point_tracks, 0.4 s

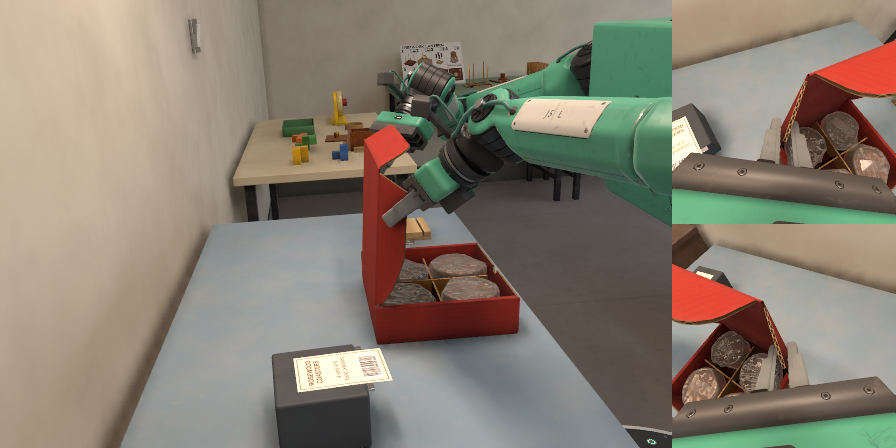R 71 -99 1121, -54 81 -24, -65 -21 73, 10. L 85 -12 873, -59 51 62, 55 -30 78, 9. Base. Camera 492, -6 -94 -32
0: (407.0, 119.6, 1.151)
1: (379.4, 170.6, 1.110)
2: (368.2, 168.2, 1.132)
10: (454.3, 166.6, 0.799)
11: (399.1, 211.6, 0.884)
12: (389.5, 217.3, 0.861)
base: (0.000, 0.000, 0.000)

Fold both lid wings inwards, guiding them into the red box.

0: (417.9, 121.2, 1.127)
1: (381.4, 171.6, 1.101)
2: (373.1, 168.7, 1.127)
10: (461.0, 160.7, 0.824)
11: (399.3, 208.6, 0.893)
12: (394.1, 214.6, 0.868)
